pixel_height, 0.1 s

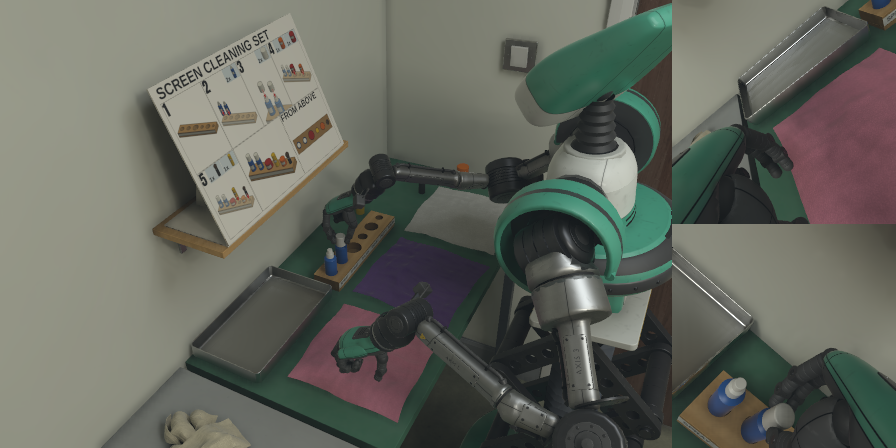R -41 931 1266, -1 100 -4, -93 0 38, 15, tips 14 30 124, 24 59 125, 6 60 125, -11 43 56, -22 42 51. L 1 943 850, 1 100 0, 87 -1 -49, 47, tips 15 -16 124, 24 -77 125, 7 -78 125, -10 -40 66, -22 -39 60. Base. Camera 1029, -3 57 82, 100 5 0

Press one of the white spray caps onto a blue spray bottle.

R339238094500500500485t505532486i496482492m500485493r501499500l500500500 L362369086t500500500i500499500m500500500r500500500l500500499
